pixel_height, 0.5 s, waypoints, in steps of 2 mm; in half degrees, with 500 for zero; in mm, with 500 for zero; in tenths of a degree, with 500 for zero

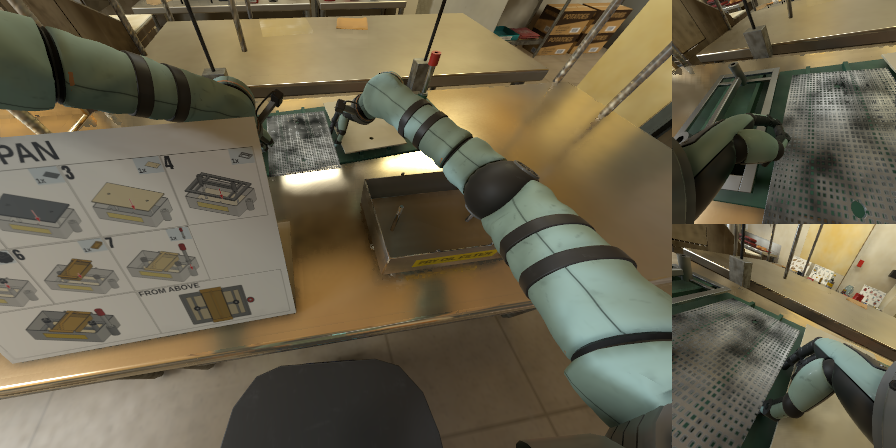R -2 384 552, -42 91 -8, -20 0 98, 33, tips 12 8 104, 12 70 106, 5 37 62. L -152 378 473, 47 87 15, 70 -26 -67, 0, tips 28 -66 79, 24 -92 102, 5 -34 54. Base. Camera 1284, 1 83 56, 100 -1 0

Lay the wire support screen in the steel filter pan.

R330137450500500500499t501501500i500500500m500500500 L277152453t500500500m500500500 B500500500
